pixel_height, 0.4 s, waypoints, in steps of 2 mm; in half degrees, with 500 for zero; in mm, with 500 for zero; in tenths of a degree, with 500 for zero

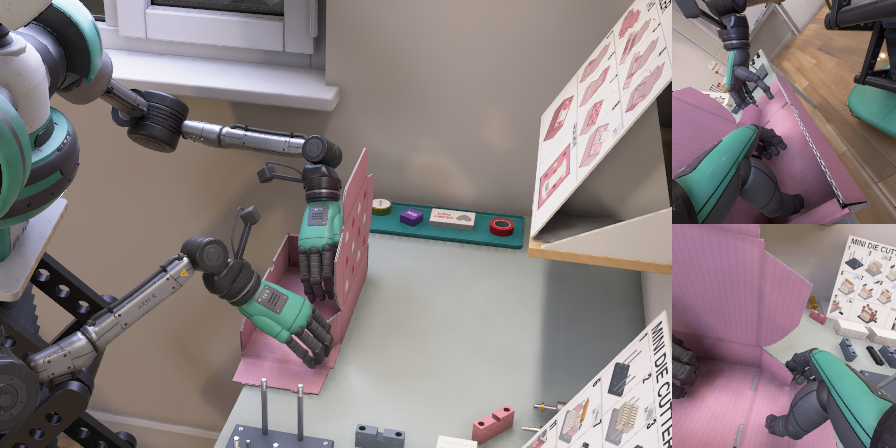R -39 870 1214, 18 91 37, 91 -1 -42, 60, tips 15 10 125, 21 85 126, 4 85 126, -12 85 121, -27 87 109. L -12 886 1402, 16 99 -4, 17 1 98, 67, tips 15 -6 125, 21 -89 126, 4 -87 125, -12 -87 122, -27 -87 110. Base. Camera 1704, 1 48 88, 100 -2 0

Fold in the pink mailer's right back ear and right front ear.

R287322416500499501499t500499500i500499500m500501500r500500500 L318284405501500499482t500487499i500506500m500504500r500500500l499498499
